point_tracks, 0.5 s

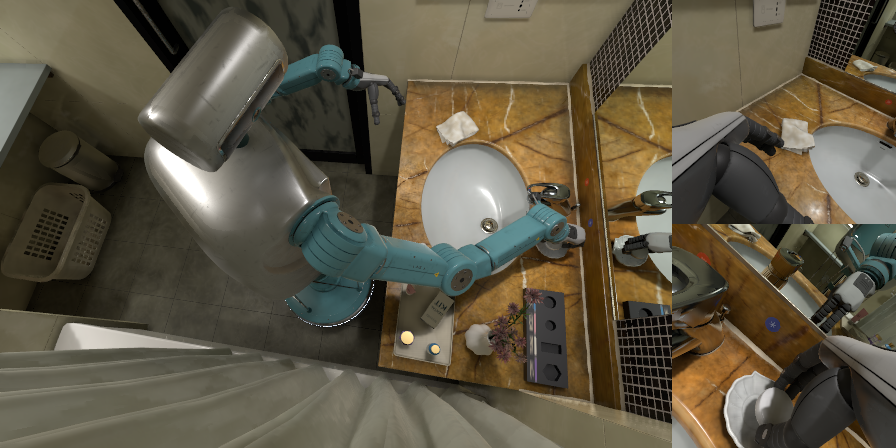R 637 48 993, 15 30 94, 98 9 -19, 39, tips 15 17 124, 21 71 125, 4 72 126. L 157 -333 1007, 48 78 40, -68 62 -39, 96, tips 15 12 123, 21 -106 124, 4 -106 125. Base. Camera 1880, -13 -33 -93
0: (575.7, 227.6, 0.880)
1: (543.4, 238.6, 0.998)
2: (565.9, 240.7, 0.987)
3: (0.015, 0.017, 0.124)
4: (0.021, 0.071, 0.125)
5: (0.004, 0.072, 0.126)
10: (370.5, 70.6, 0.959)
11: (375.8, 119.6, 0.985)
12: (400.3, 100.3, 1.030)
13: (0.015, 0.012, 0.123)
14: (0.021, -0.106, 0.124)
15: (0.004, -0.106, 0.125)
base: (0.000, 0.000, 0.000)

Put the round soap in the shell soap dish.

0: (575.3, 226.9, 0.881)
1: (545.9, 238.2, 0.998)
2: (562.9, 239.8, 0.989)
3: (0.015, 0.032, 0.122)
4: (0.020, 0.063, 0.123)
5: (0.004, 0.066, 0.124)
10: (370.4, 70.6, 0.959)
11: (375.7, 119.6, 0.985)
12: (400.3, 100.2, 1.030)
